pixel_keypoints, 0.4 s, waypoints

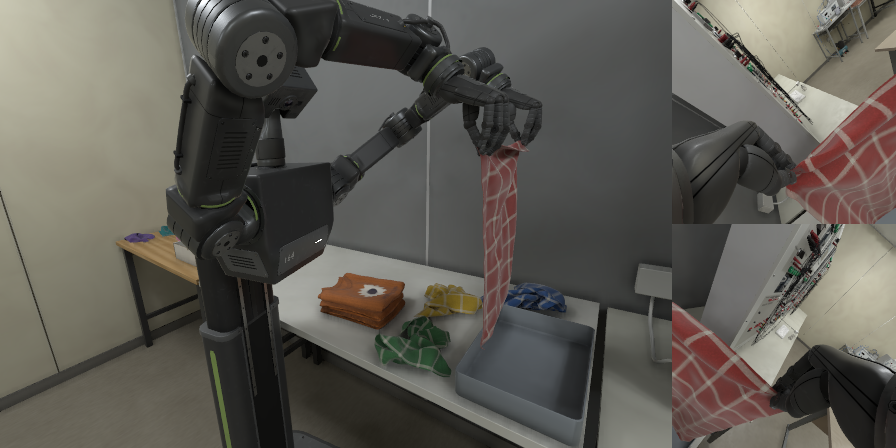R 239 -121 506, 19 95 24, 78 0 -63, 0, tips 13 30 105, 18 42 105, 6 43 106, -11 38 102, -23 40 92. L 399 -178 683, 14 97 19, -74 -2 67, 0, tips 11 -32 104, 18 -40 105, 3 -41 107, -11 -38 102, -24 -40 92. Base. Camera 547, -6 -97 -25

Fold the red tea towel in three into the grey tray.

R645266509642388511658384505t505532483i497482491m499489494r500500500l500501500 L683289507t505471485i498516493m501511494r500499500l501499500 B500500500
